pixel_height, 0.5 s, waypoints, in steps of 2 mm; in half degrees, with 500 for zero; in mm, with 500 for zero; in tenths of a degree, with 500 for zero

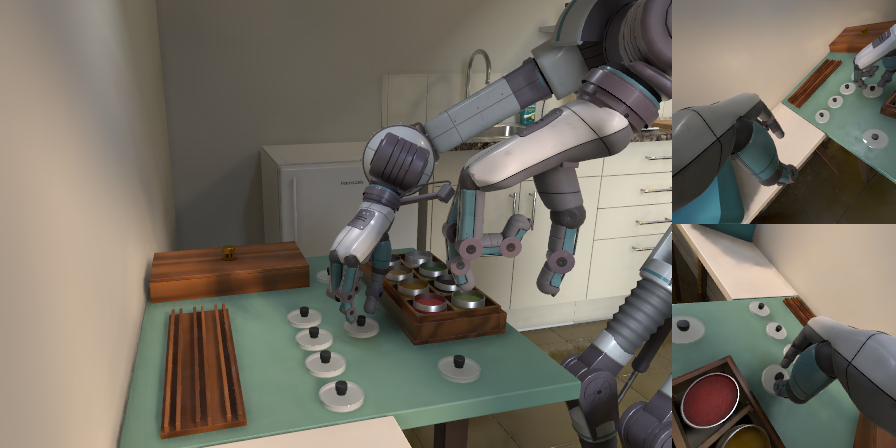R 36 376 817, 0 100 -1, -71 -1 -70, 12, tips 21 35 153, 23 81 155, 8 55 93. L 162 192 492, 0 100 0, 99 0 -10, 36, tips 21 -19 153, 21 -97 155, 9 -55 92. Base. Camera 1196, 0 28 96, 100 1 0

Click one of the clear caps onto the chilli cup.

R359312405500500500490t500507500i500492500m500500500 L505273502500500500499t500500500i500500500m500500500
